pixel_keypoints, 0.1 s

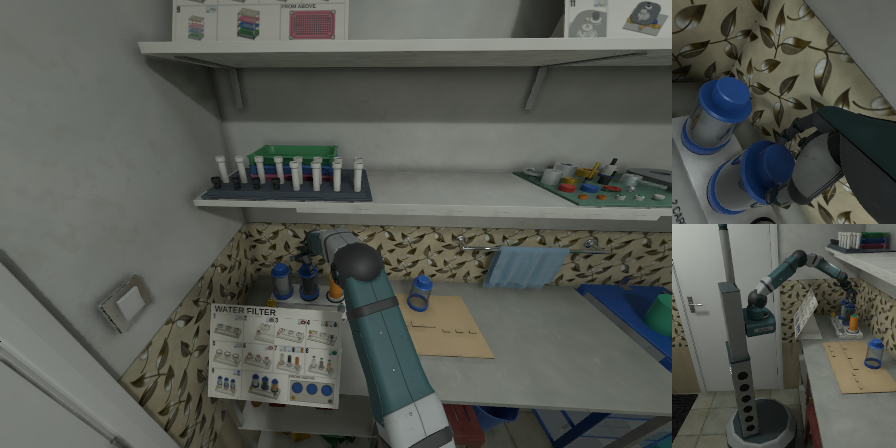R -123 183 960, 0 86 50, -34 -47 81, 33, tips 5 13 125, 25 78 125, 7 45 66. Base. Camera 847, 0 -86 -50

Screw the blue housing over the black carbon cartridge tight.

R469528500472566506469557495t487510499i512491500m500500501 B500500500
